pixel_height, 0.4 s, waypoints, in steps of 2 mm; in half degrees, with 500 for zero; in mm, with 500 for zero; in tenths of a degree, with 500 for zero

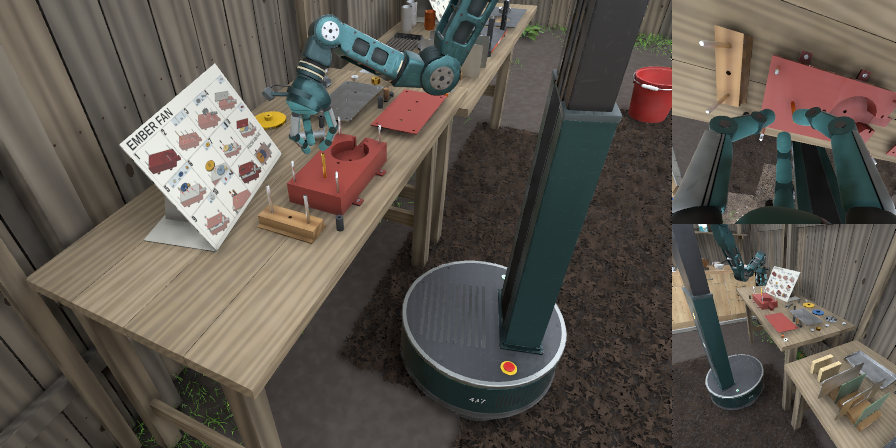R -88 561 969, 1 100 -1, 68 0 74, 25, tips 0 -21 153, 18 10 153, -18 10 153. Base. Camera 1543, -4 64 77, 100 6 0

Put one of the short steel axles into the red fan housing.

R265177473501491501501t500500500i500500500m500500500
